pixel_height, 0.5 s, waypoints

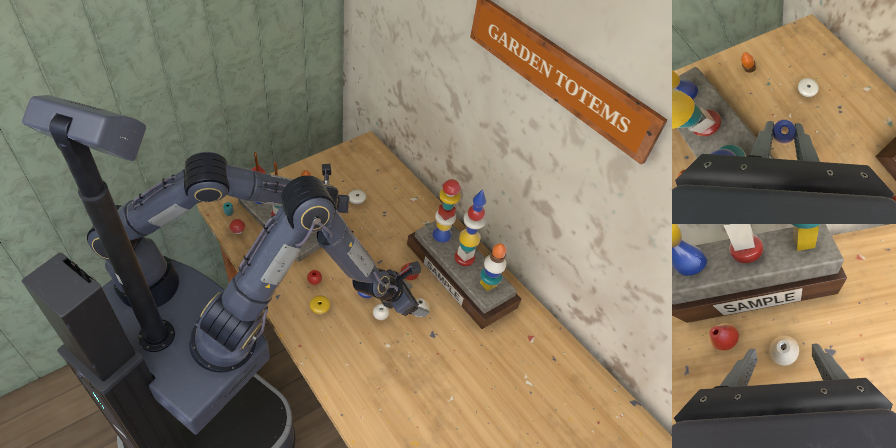R 208 1368 896, 57 78 27, 43 0 -90, 78. L -16 1304 1176, 8 78 62, 99 -1 -12, 28. Base. Camera 1428, 0 76 65, 100 0 0

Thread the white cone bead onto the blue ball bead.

R414299060 L309174231499500501472 B500500500
